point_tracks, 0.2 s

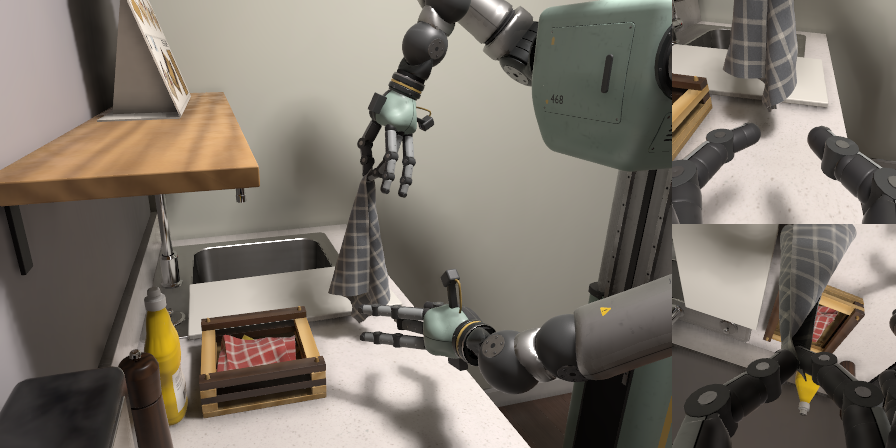R 60 -100 894, -39 87 30, 55 48 -68, 0, tips 0 0 142, 23 78 145, 0 11 149, -23 78 145. L 138 147 822, -34 -10 94, 94 -12 33, 33, tips 0 26 145, 23 -101 131, 0 -24 146, -23 -101 131. Base. Camera 1465, -1 -94 -33
0: (395.4, 107.2, 0.858)
1: (364.3, 166.4, 0.901)
2: (370.8, 170.8, 0.887)
3: (0.000, 0.000, 0.142)
4: (0.023, 0.078, 0.145)
5: (0.000, 0.011, 0.149)
6: (-0.023, 0.078, 0.145)
10: (457.1, 331.9, 0.709)
11: (430.1, 306.9, 0.830)
12: (402.6, 312.4, 0.813)
13: (0.000, 0.026, 0.145)
14: (0.023, -0.101, 0.131)
15: (0.000, -0.024, 0.146)
16: (-0.023, -0.101, 0.131)
base: (0.000, 0.000, 0.000)

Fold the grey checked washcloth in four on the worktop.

0: (393.7, 107.2, 0.854)
1: (363.5, 166.2, 0.902)
2: (369.0, 170.7, 0.887)
3: (0.000, 0.023, 0.127)
5: (0.000, -0.034, 0.116)
10: (457.0, 331.9, 0.709)
11: (430.2, 306.9, 0.830)
12: (402.4, 312.5, 0.813)
14: (0.023, -0.103, 0.128)
16: (-0.023, -0.102, 0.130)
